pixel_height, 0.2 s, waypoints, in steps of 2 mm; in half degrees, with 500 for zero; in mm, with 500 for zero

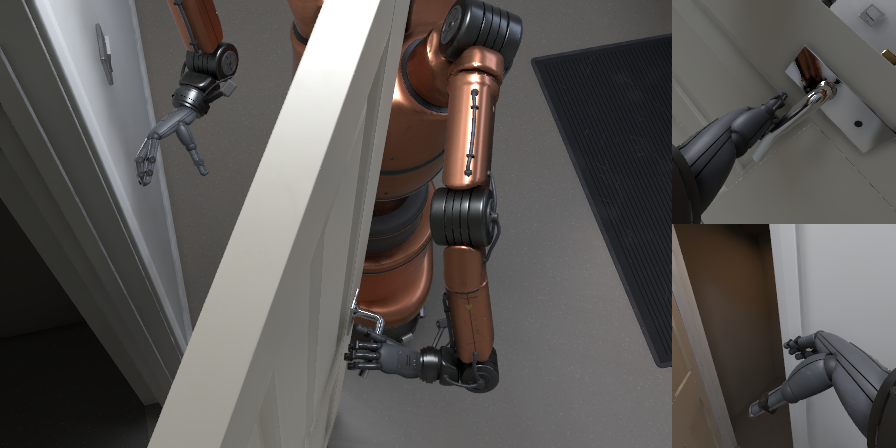R -221 1231 683, 19 45 -87, -89 -30 -35, 81, tips 13 -10 103, 18 89 104, 3 90 105, -11 90 102. L 98 1471 445, -74 67 12, 67 74 5, 0, tips 55 -79 69, 19 -67 88, 4 -71 93, -11 -66 89. Camera 2470, 4 90 44, 100 -4 0

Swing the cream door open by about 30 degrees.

R174173619 L361349517499493500500t499499499i501499500m500500500r500500500
